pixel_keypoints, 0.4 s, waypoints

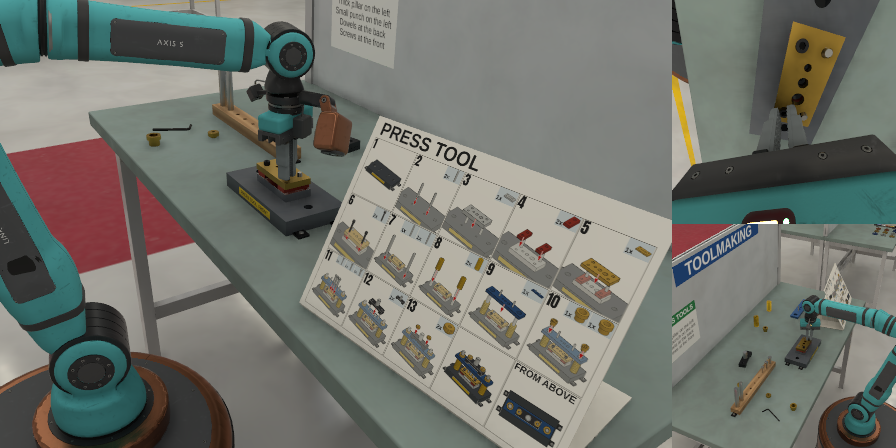R -92 -99 1146, -3 88 48, 50 -40 77, 11. Base. Camera 1418, 3 -88 -48

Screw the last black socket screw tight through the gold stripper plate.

R450328500447422504455418495 B500500500
